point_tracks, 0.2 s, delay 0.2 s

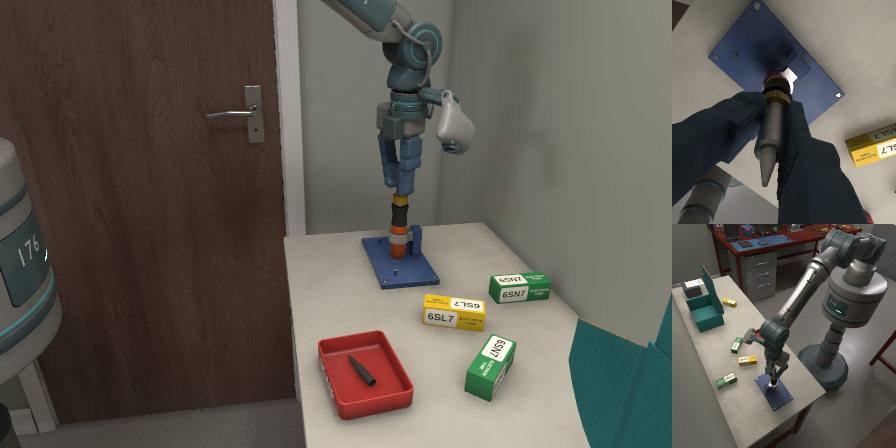R 126 -68 893, 1 90 43, 60 33 -73, 16. Camera 478, -1 -91 -42
0: (406.6, 121.9, 0.842)
1: (396.4, 183.7, 0.906)
2: (410.1, 189.1, 0.880)

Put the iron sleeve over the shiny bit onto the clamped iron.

0: (408.1, 122.4, 0.843)
1: (394.0, 184.3, 0.907)
2: (415.4, 189.7, 0.880)
